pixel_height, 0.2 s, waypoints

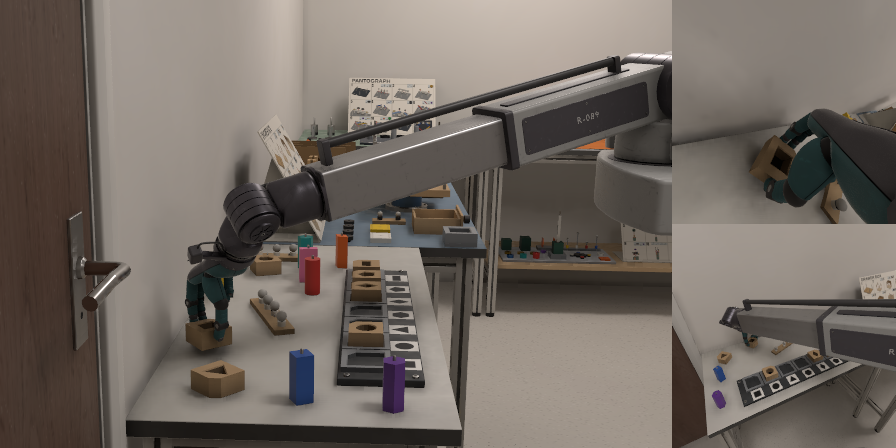R -196 465 1335, 0 100 0, -60 0 80, 49, tips 15 14 122, 23 77 123, 6 77 123, -8 29 70, -16 30 60. Base. Camera 504, 0 22 98, 100 -2 0

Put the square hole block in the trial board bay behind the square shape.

R255300090500467500486t501521496i499489499m500489498r500499496l500500497 B500500500
